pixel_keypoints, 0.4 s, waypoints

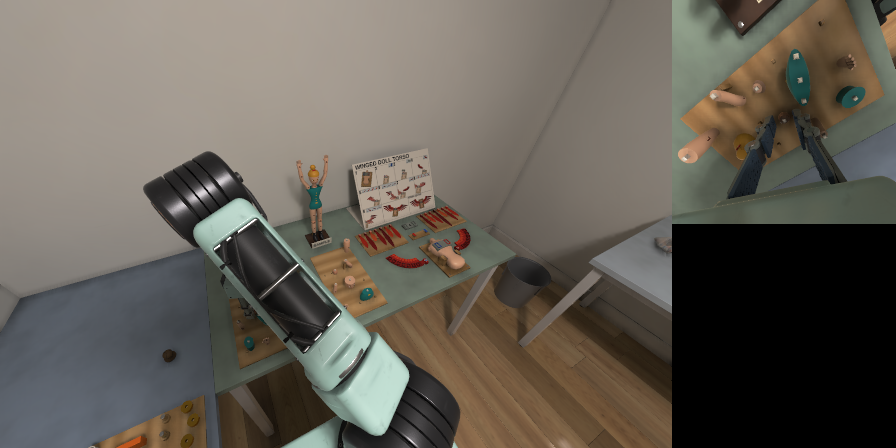R -276 273 810, -2 77 64, 7 64 -77, 32. Base. Camera 766, 0 -77 -64

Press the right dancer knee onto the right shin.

R407591503416614503413635503
